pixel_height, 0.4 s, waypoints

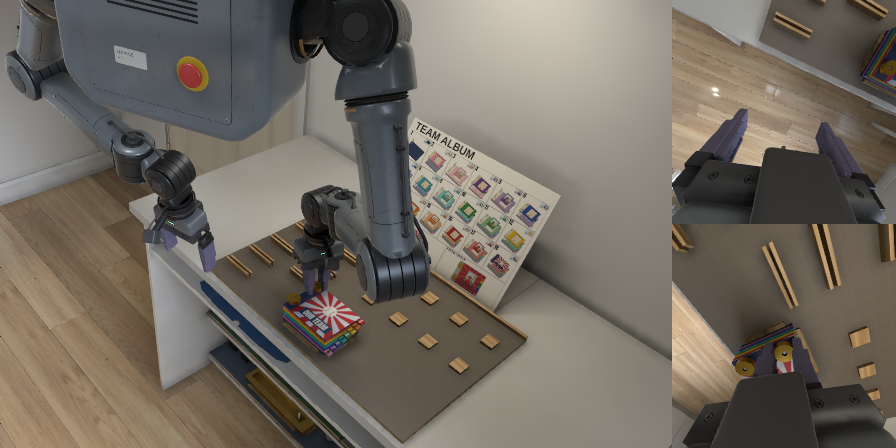R 39 981 1081, 0 100 0, 88 0 47, 24. L -219 888 1048, 9 99 14, 83 1 -56, 94. Base. Camera 1053, 5 60 80, 100 -8 0

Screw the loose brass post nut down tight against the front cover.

R315283073500605500476 L189252165500500500500 B500500500
